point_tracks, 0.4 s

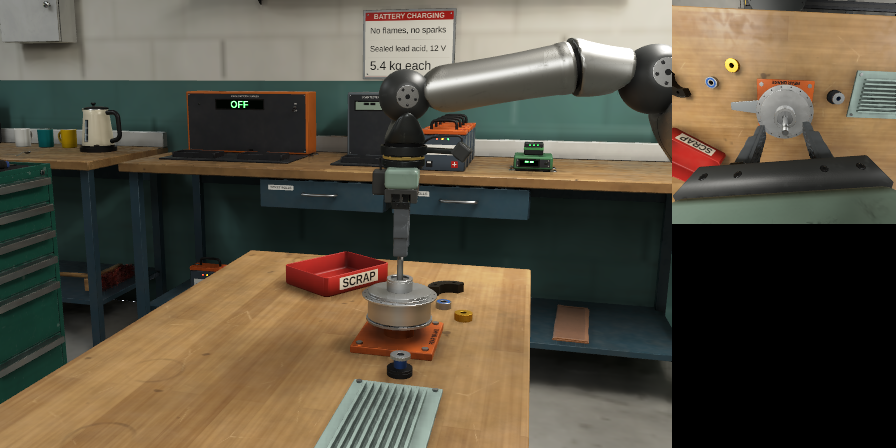R 100 30 1074, 0 98 21, -14 20 -97, 52. Camera 406, 0 -98 -21
0: (402.3, 164.9, 1.049)
1: (401.6, 237.4, 1.109)
2: (399.2, 248.4, 1.039)

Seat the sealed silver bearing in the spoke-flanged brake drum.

0: (418.8, 153.3, 1.098)
1: (417.0, 224.1, 1.152)
2: (415.9, 232.1, 1.094)
